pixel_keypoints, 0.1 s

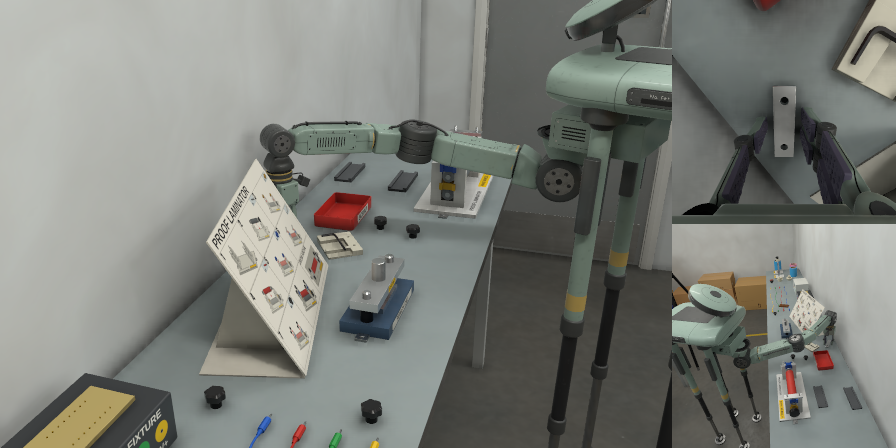R -132 28 1699, 2 91 41, 64 30 -71, 42. Base. Camera 735, -3 -91 -41

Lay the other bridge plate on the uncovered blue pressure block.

R444448500442511495451519505 B500500500
